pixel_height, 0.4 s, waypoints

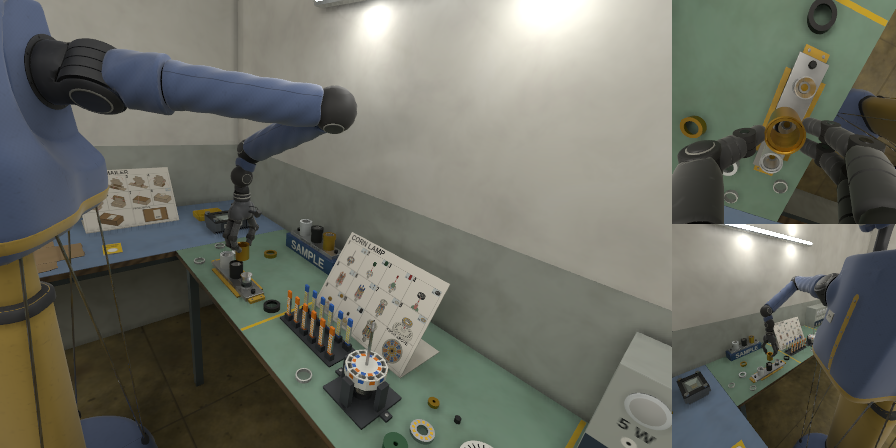R -305 565 1178, 1 100 0, -51 1 -86, 43, tips 0 -34 176, 15 33 178, -15 31 178. Base. Camera 730, 4 36 93, 100 -10 0

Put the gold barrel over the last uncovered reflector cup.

R238253145500479500486t500519494i500483496m500484496 B500500500
